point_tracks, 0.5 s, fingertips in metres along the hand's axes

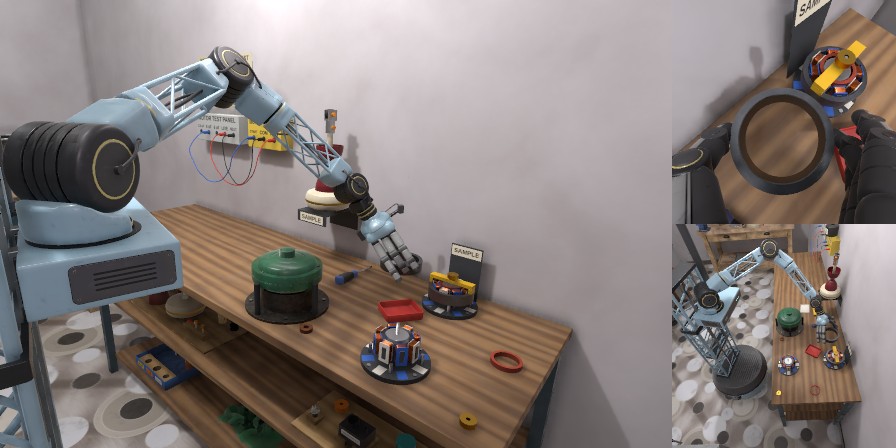R 202 112 1291, 57 79 24, 2 28 -96, 124, tips 0 -76 176, 30 96 176, 0 71 179, -30 100 174. Base. Camera 583, 3 -96 -29
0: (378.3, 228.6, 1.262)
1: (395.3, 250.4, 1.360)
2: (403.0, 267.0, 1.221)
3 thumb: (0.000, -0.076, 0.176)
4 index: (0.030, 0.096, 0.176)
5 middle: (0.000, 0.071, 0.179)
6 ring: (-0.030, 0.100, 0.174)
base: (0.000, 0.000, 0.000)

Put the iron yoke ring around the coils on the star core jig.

0: (377.8, 224.4, 1.136)
1: (392.5, 248.6, 1.237)
2: (407.3, 264.5, 1.115)
3 thumb: (0.000, -0.044, 0.178)
4 index: (0.030, 0.094, 0.176)
5 middle: (0.000, 0.020, 0.175)
6 ring: (-0.030, 0.100, 0.175)
